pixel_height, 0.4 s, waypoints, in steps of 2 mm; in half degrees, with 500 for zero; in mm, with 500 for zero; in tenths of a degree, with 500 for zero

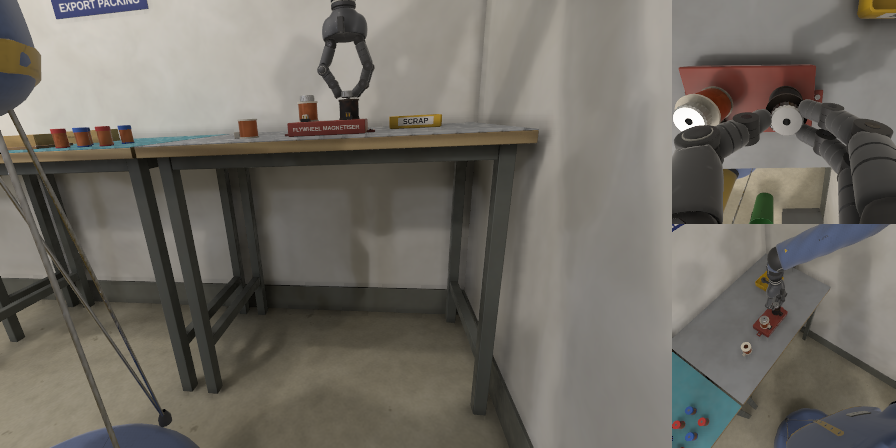R 32 -65 912, 1 100 0, 98 -1 -22, 27, tips 0 -25 176, 15 25 178, -15 25 178. Base. Camera 845, -2 31 95, 100 5 0

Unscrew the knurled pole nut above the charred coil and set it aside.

R346088455500415500485t500510497i500491497m500492498 B500500500
